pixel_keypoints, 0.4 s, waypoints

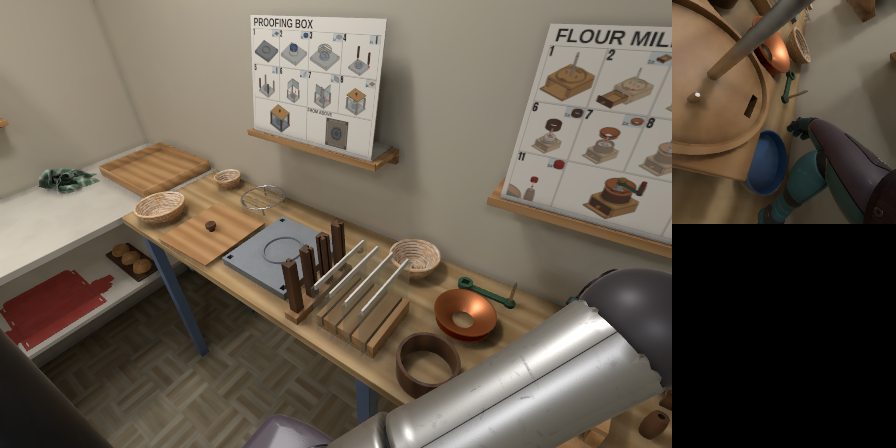R 540 225 738, 36 60 71, -60 -43 67, 96, tips 15 -20 118, 21 113 119, 4 114 121, -13 115 117, -27 109 99. Base. Camera 702, -6 -81 -59

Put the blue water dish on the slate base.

R771626506t500502501i500500500m500501500r500499501l499502499 B500500500
